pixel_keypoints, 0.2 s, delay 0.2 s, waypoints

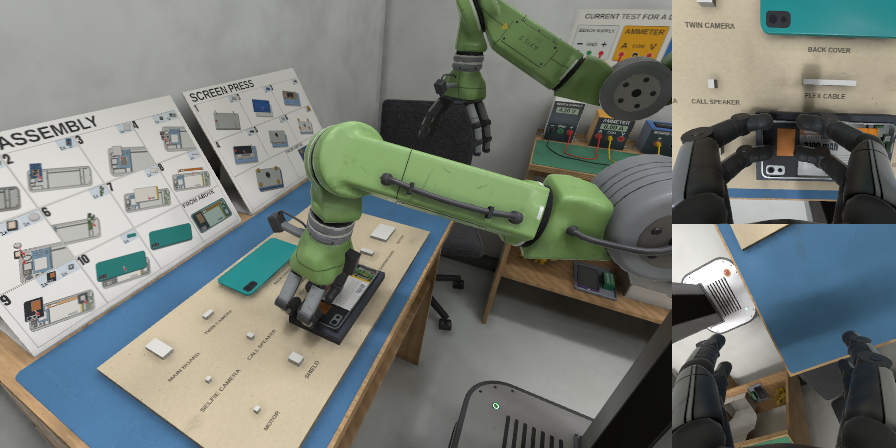R 269 -194 803, -2 86 51, -63 -41 66, 126, tips 18 -74 147, 18 74 147, -18 74 147, -18 -74 147. L -37 125 540, -19 78 60, 49 -46 74, 22, tips 18 19 131, 18 -19 130, -18 -19 128, -18 18 128. Base. Camera 1239, 0 -85 -53

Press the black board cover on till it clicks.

R624291500642386500589362500 L489538501482608502468635503t500500500i500500500m500498506r500502506 B500501500
